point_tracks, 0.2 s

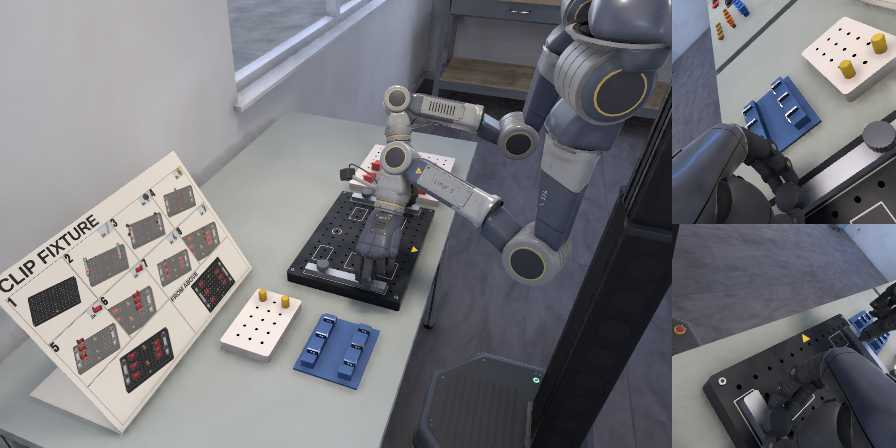R 172 -63 1228, -1 81 59, 11 58 -80, 18, tips 15 29 124, 24 62 125, 7 62 125, -10 40 59, -21 40 53. L 67 102 1002, -1 81 59, 39 -54 75, 18, tips 15 -30 124, 24 -63 125, 6 -62 125, -10 -40 58, -21 -40 53. Base. Camera 709, 1 -81 -59
0: (408.6, 154.7, 1.158)
1: (402.4, 193.5, 1.243)
2: (405.8, 201.8, 1.213)
3: (0.015, 0.029, 0.124)
4: (0.024, 0.062, 0.125)
5: (0.007, 0.062, 0.125)
6: (-0.010, 0.040, 0.059)
7: (-0.021, 0.040, 0.053)
10: (371.0, 225.8, 0.931)
11: (370.9, 267.7, 1.016)
12: (364.6, 279.2, 0.988)
13: (0.015, -0.030, 0.124)
14: (0.024, -0.063, 0.125)
15: (0.006, -0.062, 0.125)
16: (-0.010, -0.040, 0.058)
17: (-0.021, -0.040, 0.053)
base: (0.000, 0.000, 0.000)

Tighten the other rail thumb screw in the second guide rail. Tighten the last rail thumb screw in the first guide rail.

0: (408.7, 154.6, 1.157)
1: (403.1, 195.0, 1.237)
2: (405.2, 200.2, 1.218)
3: (0.016, 0.044, 0.120)
4: (0.023, 0.054, 0.122)
5: (0.006, 0.056, 0.122)
6: (-0.011, 0.042, 0.056)
7: (-0.021, 0.041, 0.051)
10: (370.5, 226.2, 0.931)
11: (369.3, 270.3, 1.010)
12: (365.5, 277.3, 0.993)
13: (0.017, -0.044, 0.120)
14: (0.023, -0.055, 0.123)
15: (0.006, -0.056, 0.123)
16: (-0.011, -0.042, 0.057)
17: (-0.021, -0.042, 0.051)
